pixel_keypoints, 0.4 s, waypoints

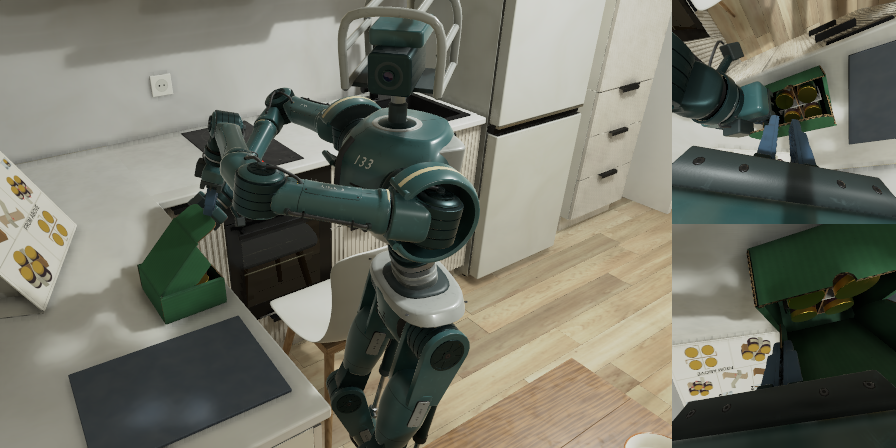R -386 34 1413, -69 71 -12, 55 40 -73, 2. L -295 -38 1335, -27 83 48, -2 50 -87, 16. Base. Camera 839, 0 -87 -49

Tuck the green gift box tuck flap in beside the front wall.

R377468499339511511347527490 L382407501372481498375469503
